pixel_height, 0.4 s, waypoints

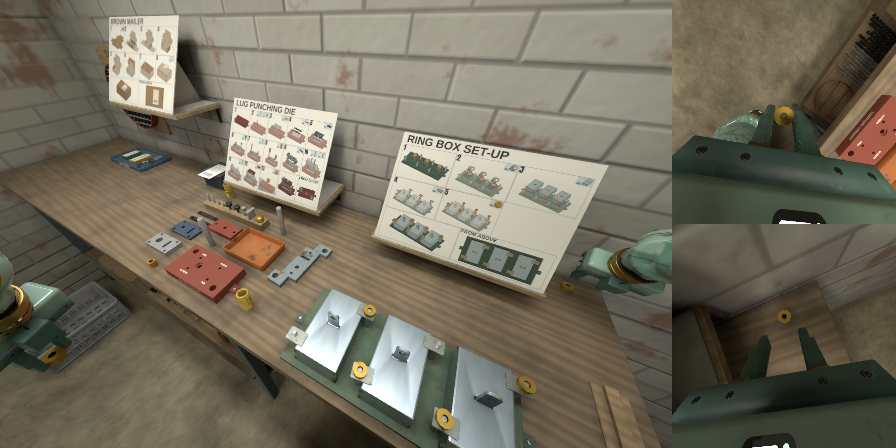R 626 476 339, 30 87 39, 79 1 -62, 40. L -466 403 144, -25 97 2, 12 1 99, 26. Base. Camera 571, 0 65 76, 100 0 0

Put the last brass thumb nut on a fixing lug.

R568285018501500499500 L048352169500500500474 B500500500
